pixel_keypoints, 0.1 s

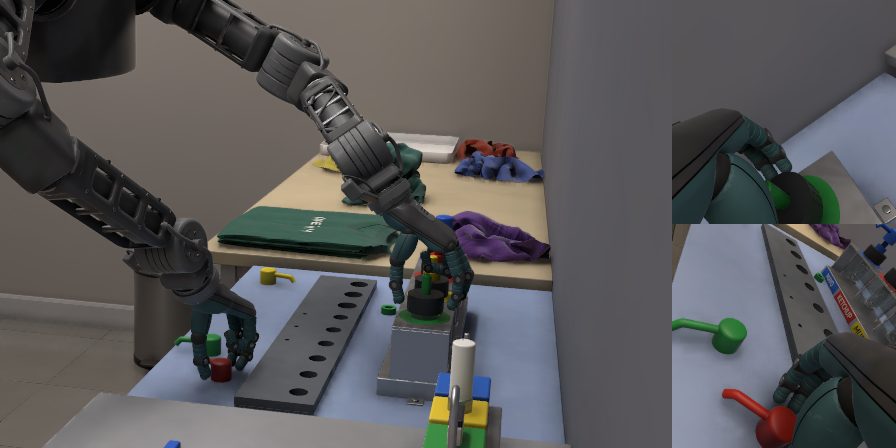R -164 200 1455, -4 97 23, 65 -15 74, 43, tips 15 18 124, 24 76 125, 6 76 126, -10 40 66. L 128 102 1437, -3 97 23, -98 -7 17, 60, tips 16 -9 124, 23 -84 126, 6 -84 126, -10 -40 66. Base. Camera 559, 4 -97 -23

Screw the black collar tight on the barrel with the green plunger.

R386587500368715499402698501t500499500i500500500m500500500r500500500 L593483500562603500615610500t500498500i500502500m500502500r500500500 B500500500
